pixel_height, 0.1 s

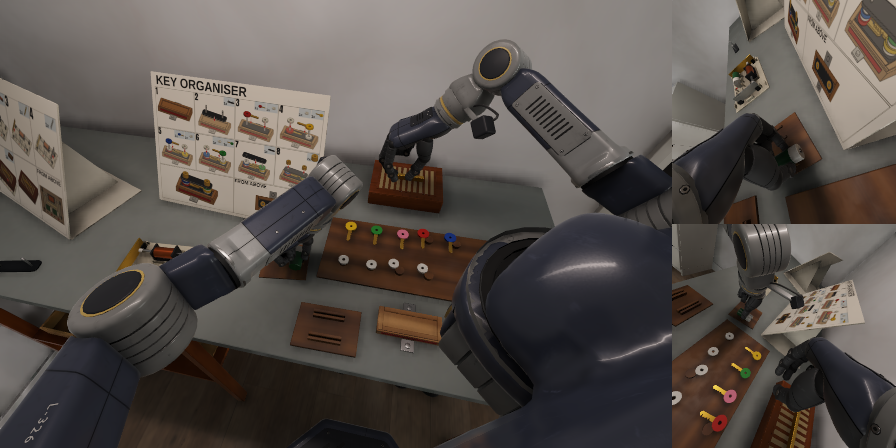R 133 406 475, 0 100 0, -99 -1 16, 13, tips 15 33 124, 23 61 125, 6 61 125, -10 40 66, -22 39 60. L -86 540 370, 14 99 -1, 99 -14 -6, 9, tips 15 -30 124, 16 -64 125, 6 -44 66, -10 -41 58, -21 -40 53. Base. Head -34 50. Camera 566, 0 76 65, 100 0 0

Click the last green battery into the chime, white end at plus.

R401173160t500500500m500501500r500500500l500500500 L295252035501501500491t504467486i505532485m500500498r500500499l500499499 B500500500 E501500
